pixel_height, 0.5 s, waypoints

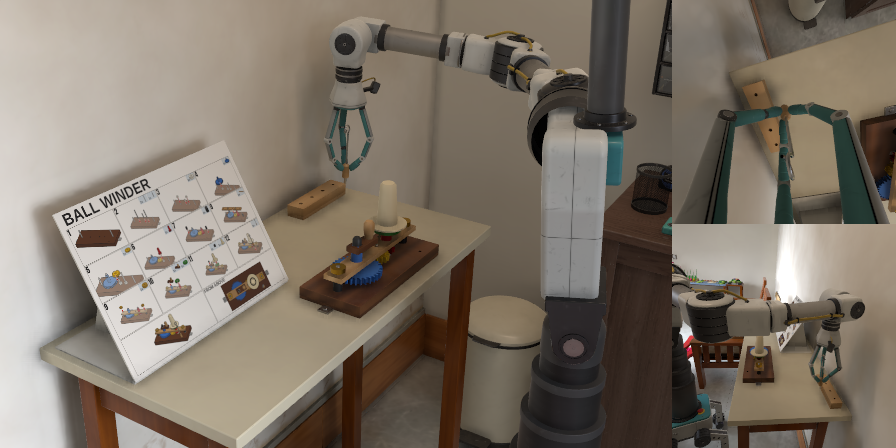R 29 769 1949, -2 100 2, 19 2 -98, 11, tips 0 -9 199, 12 7 199, -12 7 199. Base. Camera 869, 0 43 90, 100 -1 0

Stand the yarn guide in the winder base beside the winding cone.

R391181134499448498489t500506498i492495497m508496497 B500500500
